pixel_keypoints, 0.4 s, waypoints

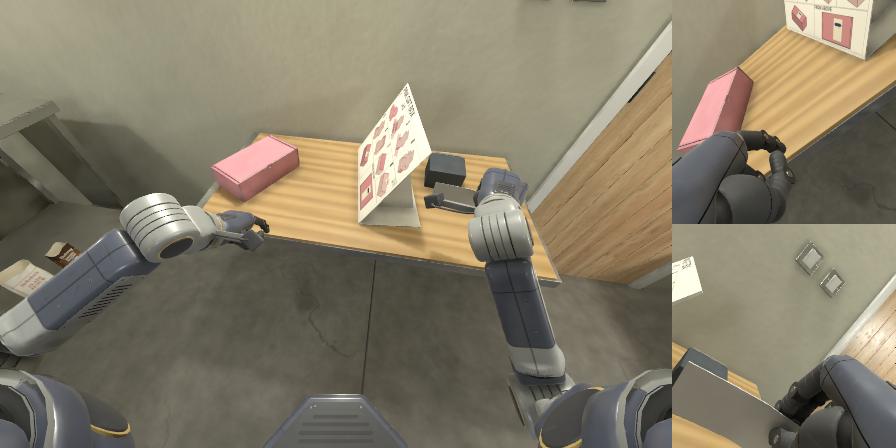R 323 -59 558, 29 16 94, 40 -91 3, 0, tips 15 42 123, 22 53 126, 4 53 125, -13 48 122, -27 49 110. L -187 59 548, 0 66 75, -18 74 -65, 0, tips 33 -78 94, 28 -110 121, 5 -40 64, -10 -38 59, -22 -37 55. Base. Head 0 49. Camera 1365, 0 -66 -75

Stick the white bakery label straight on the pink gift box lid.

R661432501640467500645451501t500510496i499493497m500495498r500500500l500500500 L397482501t500500500i500500500m500500500r500500500l501500500 B462585465
